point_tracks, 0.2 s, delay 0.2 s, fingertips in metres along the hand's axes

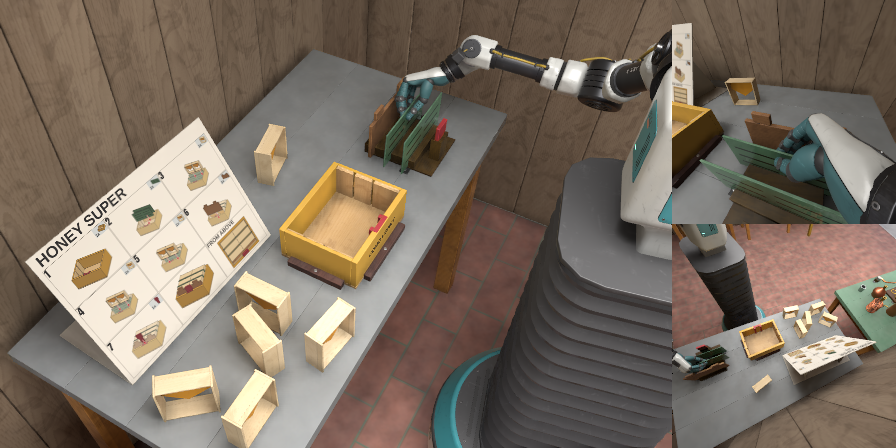R 177 -276 1644, -34 91 22, -88 -39 26, 0, tips 15 40 124, 20 53 125, 4 53 124, -13 52 122, -28 51 109. Base. Camera 1163, 0 -65 -76
0: (423.0, 66.9, 1.618)
1: (409.0, 114.5, 1.641)
2: (401.8, 111.8, 1.646)
3 thumb: (0.015, 0.040, 0.124)
4 index: (0.020, 0.053, 0.125)
5 middle: (0.004, 0.053, 0.124)
6 ring: (-0.013, 0.052, 0.122)
7 little: (-0.028, 0.051, 0.109)
base: (0.000, 0.000, 0.000)

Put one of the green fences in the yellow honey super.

0: (424.1, 60.9, 1.603)
1: (409.9, 108.9, 1.627)
2: (402.6, 106.2, 1.632)
3 thumb: (0.017, 0.059, 0.117)
4 index: (0.020, 0.042, 0.120)
5 middle: (0.004, 0.050, 0.123)
6 ring: (-0.012, 0.048, 0.120)
7 little: (-0.027, 0.049, 0.108)
